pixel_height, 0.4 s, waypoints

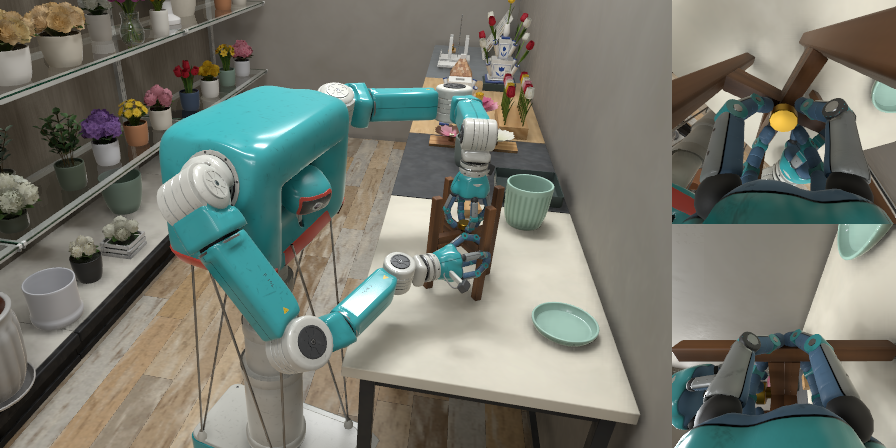R 338 640 1024, 94 1 35, -25 71 66, 25, tips 0 -7 121, 7 0 123, 0 31 122, -31 0 122. L 308 601 1109, -1 100 0, 100 1 9, 37, tips 0 25 123, 25 0 123, 0 -25 123, -25 0 123. Base. Camera 763, 1 48 88, 100 -1 0

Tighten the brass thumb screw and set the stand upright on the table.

R483255123500500500485t503519487i469507474m508460475r534511482 L464222162501400499499i500500500m500500500r501500500 B500500500
